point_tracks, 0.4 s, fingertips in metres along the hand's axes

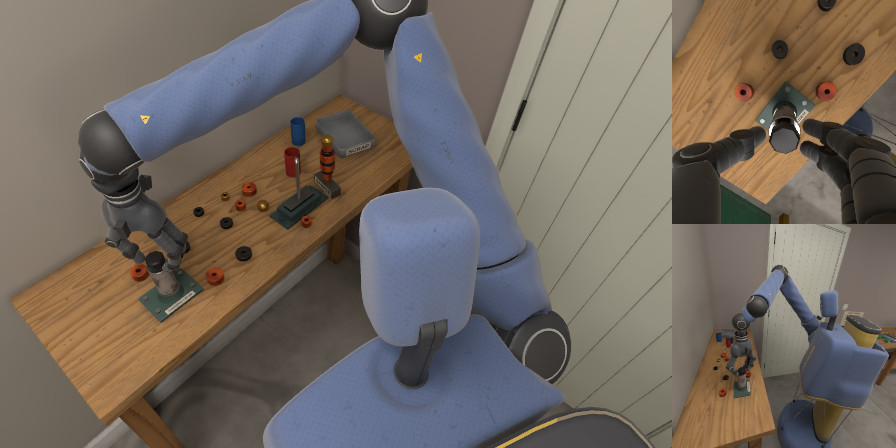R -370 68 918, -2 65 76, 99 10 -6, 44, tips 0 -34 176, 15 32 178, -15 32 178. Base. Camera 881, 2 -66 -75
0: (134.7, 217.2, 0.827)
1: (137.8, 254.8, 0.920)
2: (168.3, 258.2, 0.916)
3 thumb: (0.000, -0.034, 0.176)
4 index: (0.015, 0.032, 0.178)
5 middle: (-0.015, 0.032, 0.178)
base: (0.000, 0.000, 0.000)

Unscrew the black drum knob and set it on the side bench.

0: (134.5, 217.6, 0.827)
1: (146.7, 246.8, 0.934)
2: (159.6, 267.1, 0.902)
4 index: (0.015, 0.033, 0.178)
